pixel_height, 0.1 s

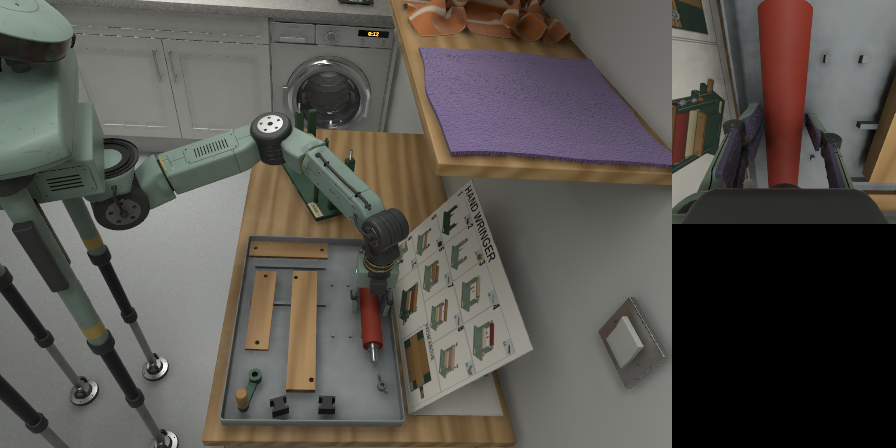R 136 860 597, 0 100 0, -100 0 -3, 54. Base. Camera 890, 5 71 70, 100 -7 0

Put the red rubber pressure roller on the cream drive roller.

R369303031500500500460 B500500500
